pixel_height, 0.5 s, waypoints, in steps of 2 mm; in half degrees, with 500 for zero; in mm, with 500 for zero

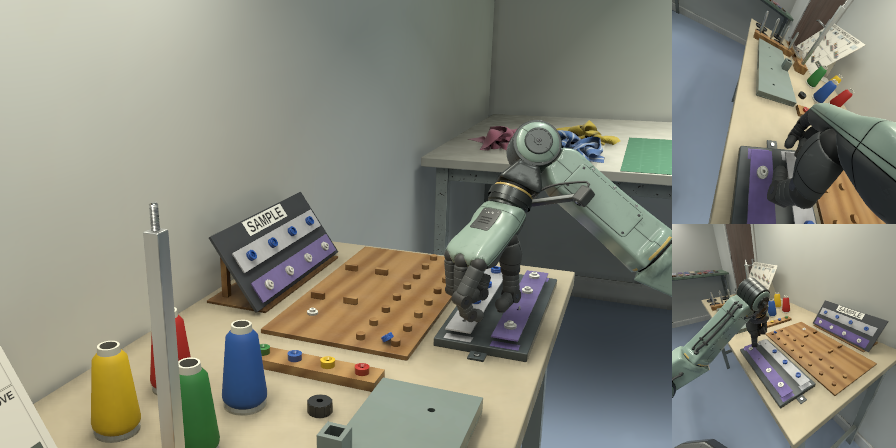R 218 426 964, 4 100 -3, -79 1 -61, 20, tips 22 28 130, 23 82 131, 8 52 88, -13 48 78. Camera 1272, 0 28 96, 100 1 0

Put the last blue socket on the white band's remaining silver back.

R391319422470476472499t500501498i500500499m500500501r500500502
